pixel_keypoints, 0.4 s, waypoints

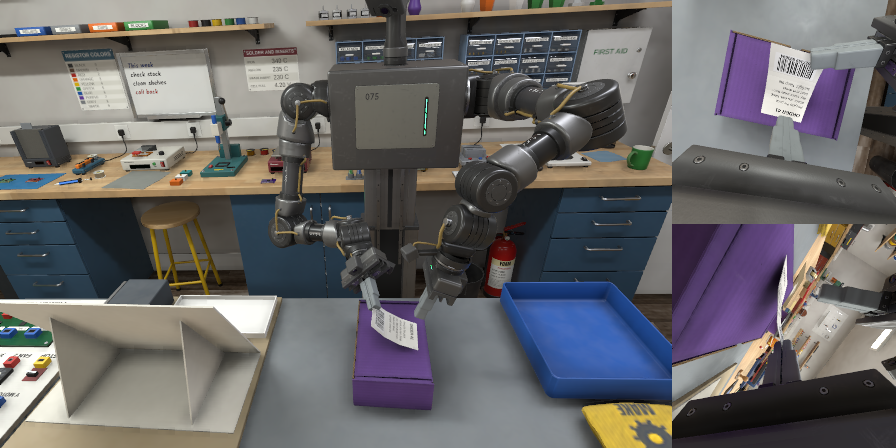R 81 172 813, 15 66 -73, 68 -61 -41, 0. L 173 179 775, -30 83 47, 10 -46 88, 0. Base. Camera 673, -5 -88 -47

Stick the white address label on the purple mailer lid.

R525562506533628507540621507 L604567506578629505579639505 B500500500
